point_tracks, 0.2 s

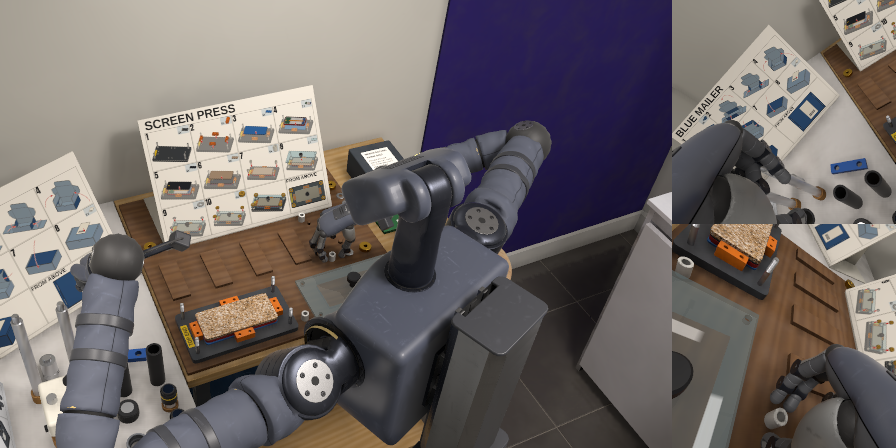R -7 69 1803, -8 73 68, -98 7 -18, 26, tips 15 26 124, 24 67 126, 6 67 125, -10 40 66, -21 39 60. L -358 124 1278, -7 73 68, 54 60 -59, 14, tips 15 -27 124, 15 -67 125, 6 -43 74, -10 -40 66, -21 -39 60. Base. Camera 1311, 7 -73 -68
0: (335.7, 214.5, 1.721)
1: (341.6, 252.0, 1.807)
2: (321.9, 253.6, 1.799)
3: (0.015, 0.026, 0.124)
4: (0.024, 0.067, 0.126)
5: (0.006, 0.067, 0.125)
6: (-0.010, 0.040, 0.066)
7: (-0.021, 0.039, 0.060)
10: (105.8, 246.8, 1.197)
11: (119.2, 305.7, 1.268)
12: (111.5, 292.1, 1.288)
13: (0.015, -0.027, 0.124)
14: (0.015, -0.067, 0.125)
15: (0.006, -0.043, 0.074)
16: (-0.010, -0.040, 0.066)
17: (-0.021, -0.039, 0.060)
base: (0.000, 0.000, 0.000)

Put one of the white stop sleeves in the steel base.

0: (336.0, 214.8, 1.723)
1: (341.8, 252.3, 1.809)
2: (322.1, 253.8, 1.800)
3: (0.015, 0.026, 0.125)
5: (0.006, 0.067, 0.126)
6: (-0.010, 0.040, 0.067)
10: (105.7, 246.9, 1.196)
11: (119.2, 305.8, 1.268)
12: (111.5, 292.2, 1.288)
13: (0.015, -0.026, 0.124)
15: (0.006, -0.043, 0.073)
17: (-0.021, -0.039, 0.059)
